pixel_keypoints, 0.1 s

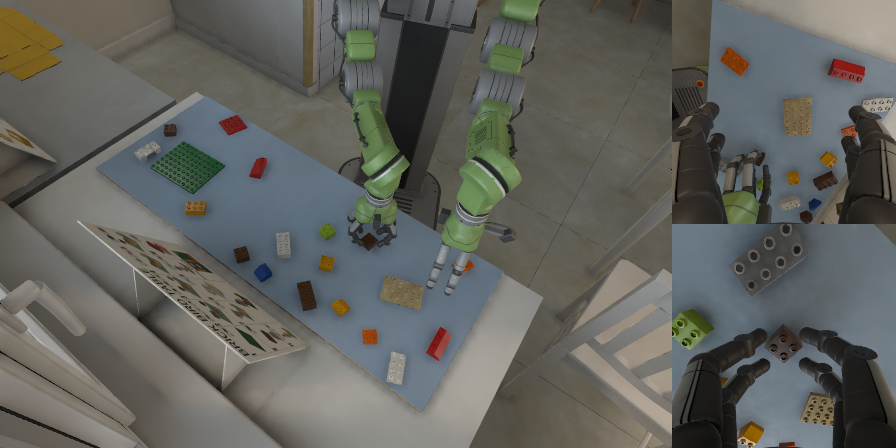R 84 30 1061, -5 58 81, 100 6 2, 32, tips 18 -24 146, 18 24 147, -18 24 147, -18 -24 147. L 233 68 894, -5 58 81, -36 75 -56, 126, tips 18 74 147, 18 -74 147, -18 -74 147, -18 74 147. Base. Camera 919, 6 -58 -81

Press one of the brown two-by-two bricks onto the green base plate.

R538476509524518508541520508t500503500i500495500m500496500r500504500 L627497500
